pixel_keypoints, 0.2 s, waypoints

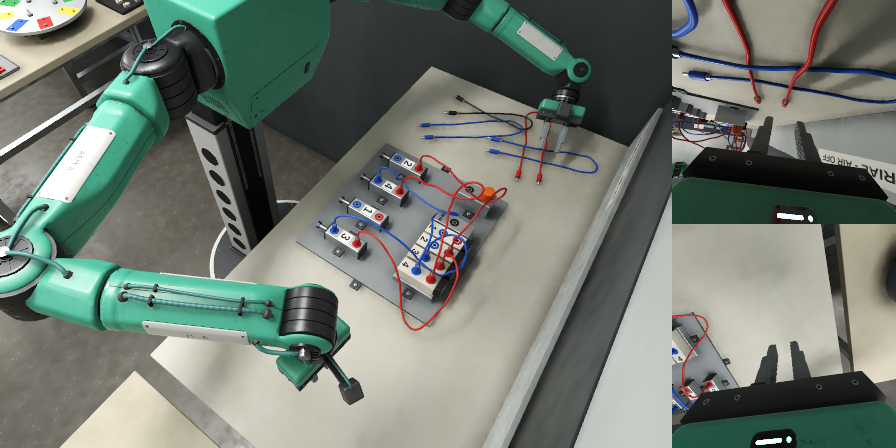R -30 241 736, 2 57 82, -69 61 -40, 20. L 594 -215 1230, -29 96 5, 94 29 -20, 33. Base. Camera 956, -1 -57 -82

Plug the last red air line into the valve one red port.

L722332498717397499700391497 B500500500
